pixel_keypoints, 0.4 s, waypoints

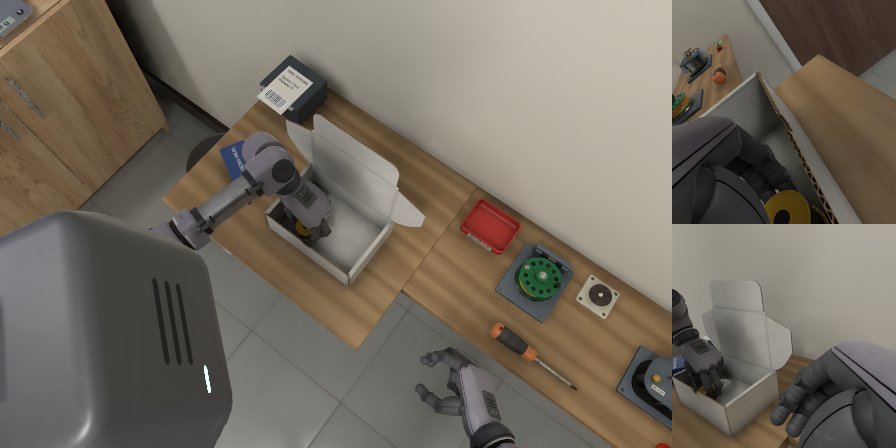R 151 253 891, -61 -3 79, 31 -92 21, 30, tips 15 24 124, 22 69 125, 5 69 125, -11 40 66, -27 38 60. L -64 9 1175, -1 37 93, -79 -57 21, 36, tips 15 -18 124, 22 -69 126, 5 -69 126, -12 -43 55, -28 -40 51. Base. Camera 1132, 1 -36 -93

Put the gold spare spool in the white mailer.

R650754500586744501593704500t500500500i500500500m500500500r500500500l500500500 L468472500458492501482517499t500506500i501491500m500491500r500501503l500501502 B500500500
